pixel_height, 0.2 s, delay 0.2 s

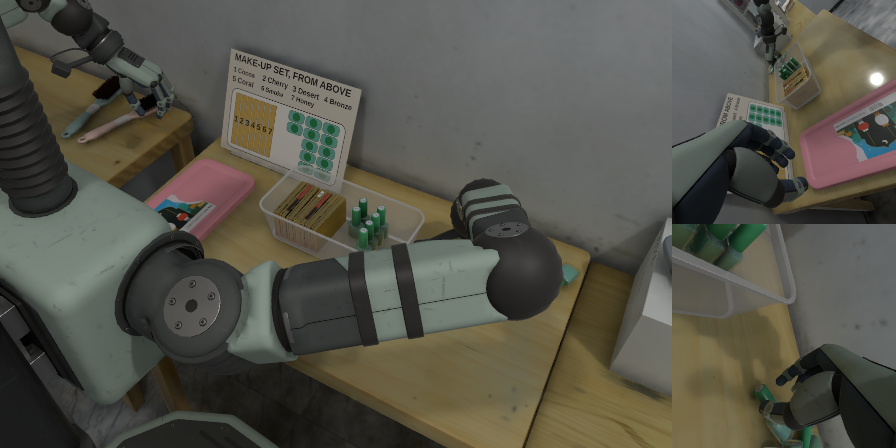R 223 767 698, 22 98 -2, 4 1 100, 13, tips 13 22 105, 12 58 106, 5 37 62, -8 34 55. L -343 621 907, 1 100 0, -99 1 12, 23, tips 12 -22 104, 18 -57 105, 4 -57 106, -11 -57 102. Base. Camera 795, -1 71 70, 100 1 0

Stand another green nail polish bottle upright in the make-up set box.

R465253012500500500499t500500500i500500500m500500500r500500500 L149110174500500500501t500501500i500500500r500501500 B500500500
